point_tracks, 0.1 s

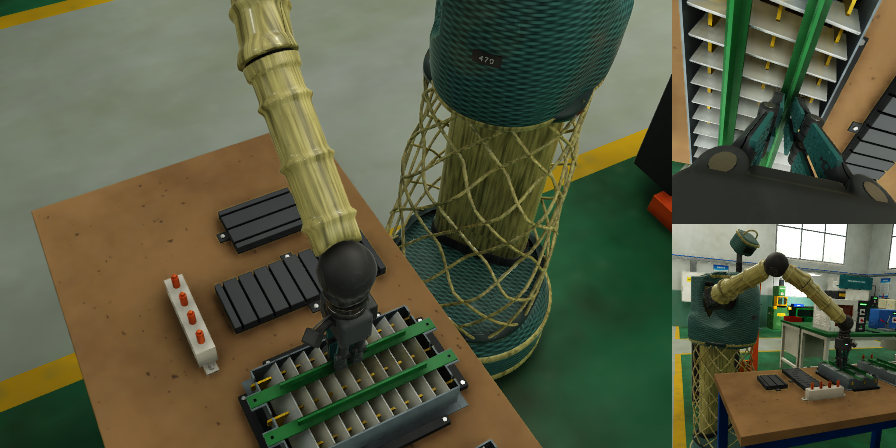R 16 218 1242, 0 65 76, -45 -68 58, 12. Base. Camera 1166, 0 -65 -76
0: (345.1, 311.9, 1.151)
1: (348.6, 359.3, 1.232)
2: (340.0, 344.6, 1.251)
base: (0.000, 0.000, 0.000)

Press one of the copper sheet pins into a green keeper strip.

0: (338.6, 303.2, 1.138)
1: (343.1, 351.4, 1.220)
2: (333.4, 337.1, 1.238)
